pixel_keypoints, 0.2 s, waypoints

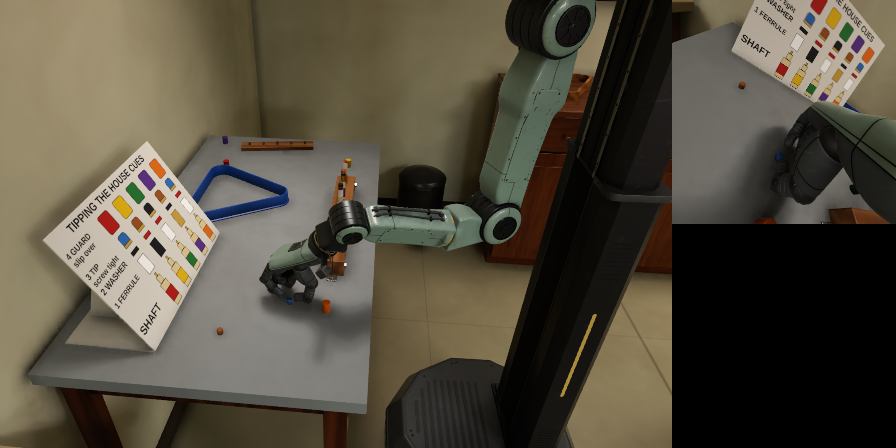R -105 167 1113, -4 82 57, -93 -24 28, 11, tips 22 35 129, 23 78 131, 7 52 89, -14 49 79. Base. Camera 767, 1 -83 -55

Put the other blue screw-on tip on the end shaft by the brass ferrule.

R452551505459615505447609504t500500500i500500499m500500500r500500500 B500500500
